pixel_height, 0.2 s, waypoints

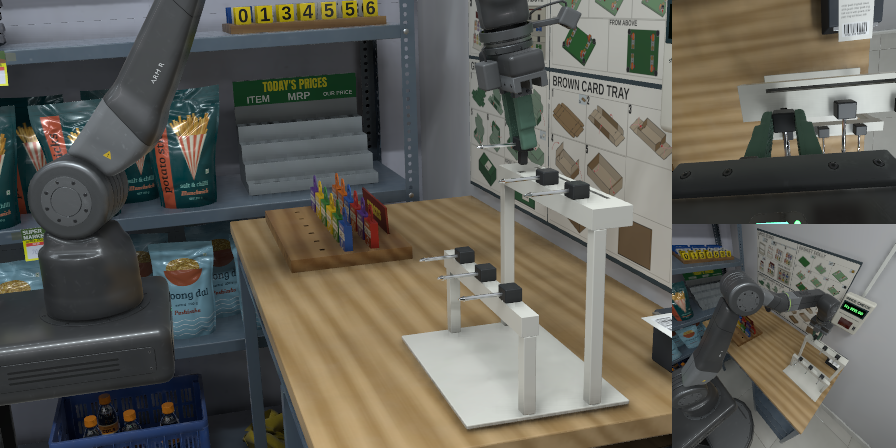R 245 201 1116, 17 99 4, 20 1 -98, 23. Base. Camera 504, -1 27 96, 100 6 0

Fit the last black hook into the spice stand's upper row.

R521136303500500499477 B500501500
